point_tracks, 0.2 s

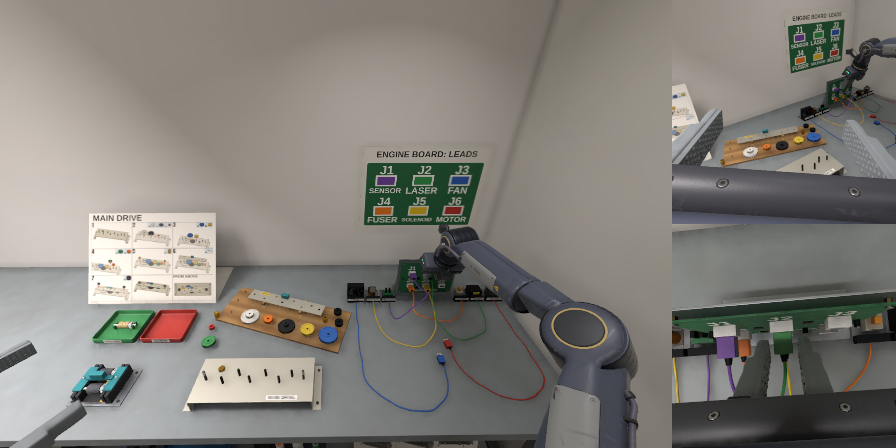R 299 162 864, -1 53 85, 100 0 2, 25. L -333 180 313, 50 -36 79, 85 39 -36, 110. Base. Camera 682, 0 -87 -49
0: (443.8, 258.6, 0.762)
1: (423.3, 274.8, 0.863)
2: (437.5, 274.7, 0.864)
10: (-160.8, 504.8, 0.218)
11: (70.8, 418.5, 0.290)
12: (17.0, 349.8, 0.336)
base: (0.000, 0.000, 0.000)

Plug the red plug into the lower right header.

0: (444.2, 258.5, 0.759)
1: (422.7, 274.7, 0.861)
2: (438.8, 274.6, 0.862)
10: (-159.5, 504.0, 0.219)
11: (71.3, 418.0, 0.290)
12: (17.5, 349.6, 0.337)
